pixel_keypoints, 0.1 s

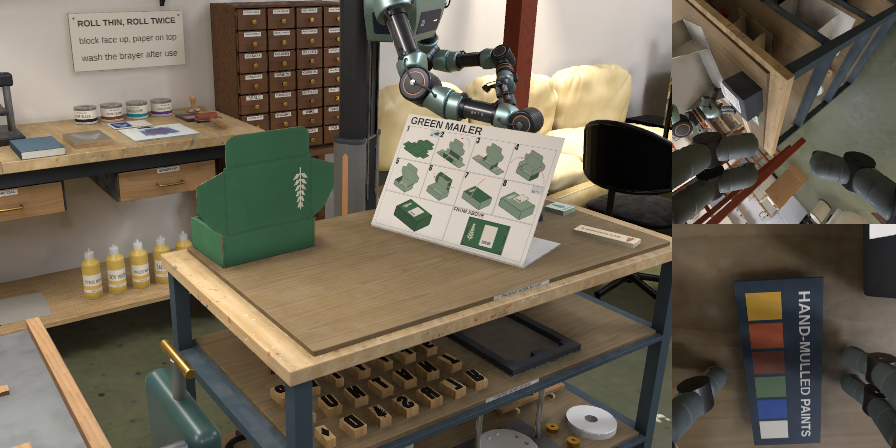R 481 -36 1926, 0 94 33, 86 -17 48, 88, tips 0 -53 145, 12 52 147, -12 52 147. L 573 -390 2429, -6 82 -57, 55 50 67, 34, tips 0 26 129, 12 -25 130, -12 -25 130. Base. Camera 636, 0 -94 -33

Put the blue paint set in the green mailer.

R684412500667483502693474499t500510500i500490500m500490500 L667286500674332501666315499t500500500i500500500m500500500 B500500500
